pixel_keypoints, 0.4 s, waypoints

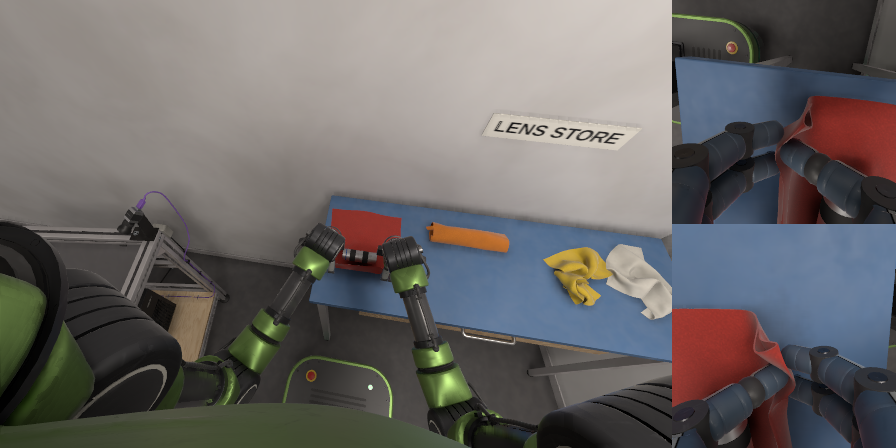R 156 148 863, -2 60 80, -18 79 -59, 0, tips 0 -6 142, 12 6 145, -12 7 145. L -20 124 878, -2 61 80, 16 -78 60, 0, tips 0 6 142, 12 -9 145, -12 -7 144. Base. Camera 1710, 0 -51 -86

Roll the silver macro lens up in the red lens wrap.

R559515525552550510551557508t500509496i500491496m500490496 L496501524495538510494545507t500493496i500508497m500507497
